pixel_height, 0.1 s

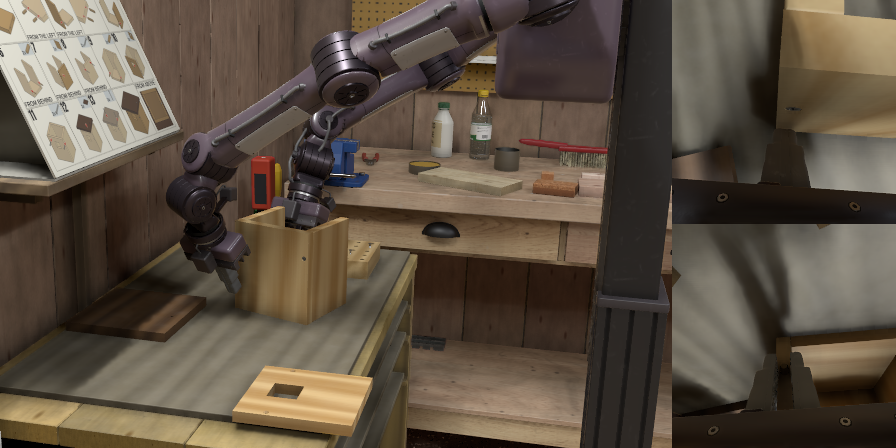R -86 532 1698, -24 88 -40, 86 0 -52, 11. L -172 533 1555, 28 86 43, 85 -1 -53, 0. Base. Camera 595, 1 26 97, 100 -2 0

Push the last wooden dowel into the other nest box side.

R284261063500500500510 L232284062500500500500 B500500500
